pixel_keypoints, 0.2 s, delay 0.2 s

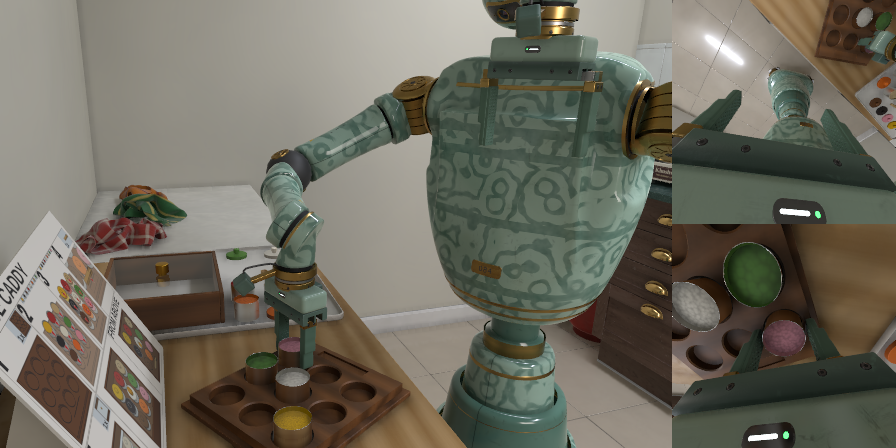R -69 209 864, -3 96 27, -63 -23 74, 58. L 240 -103 649, -2 96 28, -70 -22 68, 110. Base. Camera 1296, 2 -96 -27

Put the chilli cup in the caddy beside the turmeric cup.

R457562493471679493444651493 L705222500 B500500500
